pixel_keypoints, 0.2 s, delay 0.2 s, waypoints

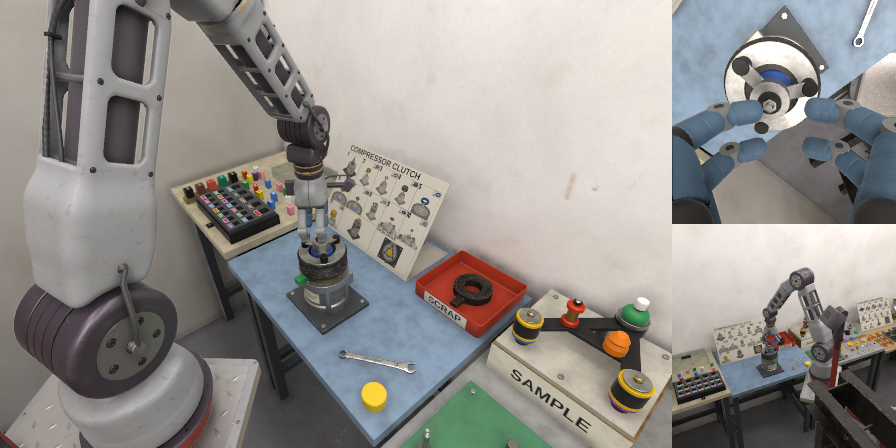R -45 20 818, 6 82 57, -4 57 -82, 31, tips 18 -23 130, 18 24 131, -18 23 131, -18 -23 131. Base. Camera 709, -6 -82 -56

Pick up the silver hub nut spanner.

R486465432485529432496544444t500501500i500500500m500500500r500500500 B500500500
